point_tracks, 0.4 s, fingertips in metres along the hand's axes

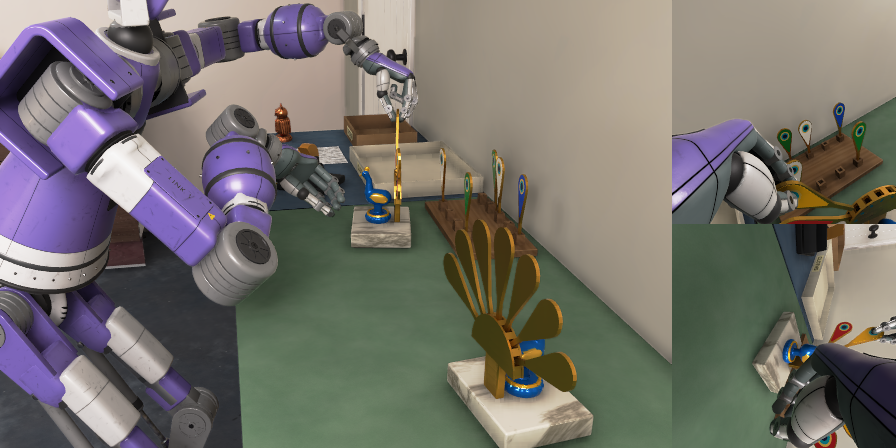R -14 -27 1294, 69 71 -11, 34 -19 92, 4, tips 15 37 124, 21 56 125, 4 56 125, -12 57 122. L 129 -226 1503, 5 100 1, -100 5 8, 0, tips 16 -39 124, 24 -54 125, 7 -53 125, -10 -44 55. Base. Camera 1371, -2 -93 -36
0: (281.7, 161.1, 1.307)
1: (325.0, 209.2, 1.283)
2: (329.8, 206.9, 1.305)
3 thumb: (0.015, 0.037, 0.124)
4 index: (0.021, 0.056, 0.125)
5 middle: (0.004, 0.056, 0.125)
6 ring: (-0.012, 0.057, 0.122)
10: (393.7, 56.9, 1.502)
11: (392.0, 114.8, 1.504)
12: (401.6, 114.2, 1.502)
13 thumb: (0.016, -0.039, 0.124)
14 index: (0.024, -0.054, 0.125)
15 middle: (0.007, -0.053, 0.125)
16 ring: (-0.010, -0.044, 0.055)
base: (0.000, 0.000, 0.000)

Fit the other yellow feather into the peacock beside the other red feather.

4 index: (0.022, 0.056, 0.126)
5 middle: (0.003, 0.057, 0.125)
10: (392.2, 61.6, 1.500)
11: (391.8, 119.5, 1.501)
12: (401.4, 118.6, 1.498)
13 thumb: (0.017, -0.050, 0.120)
14 index: (0.023, -0.049, 0.123)
15 middle: (0.006, -0.048, 0.122)
